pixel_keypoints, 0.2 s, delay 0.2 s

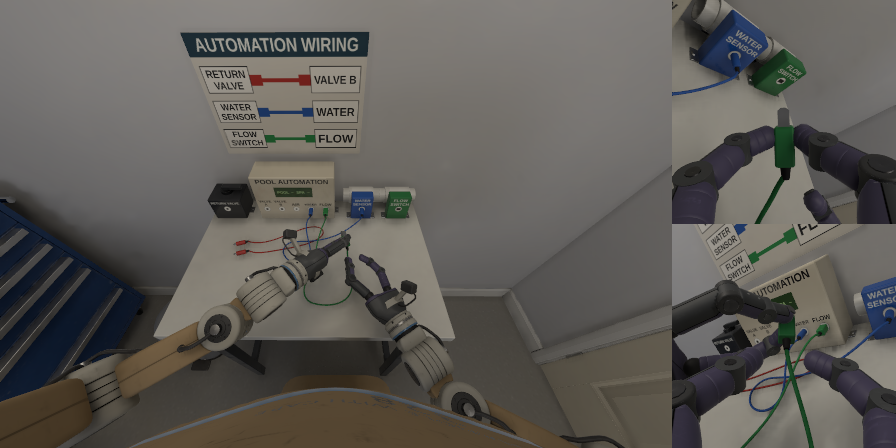R 50 88 531, -48 -68 55, 78 -4 63, 28, tips 0 -23 146, 0 22 147. L 17 40 560, 64 -39 67, 59 -32 -74, 8, tips 0 13 146, 0 -12 146. Base. Head 0 49. Camera 591, 0 -66 -75

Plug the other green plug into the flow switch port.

R546619502508555498525551506t500499500 L468558505505520509500524498t500489496i500517493 B525581498
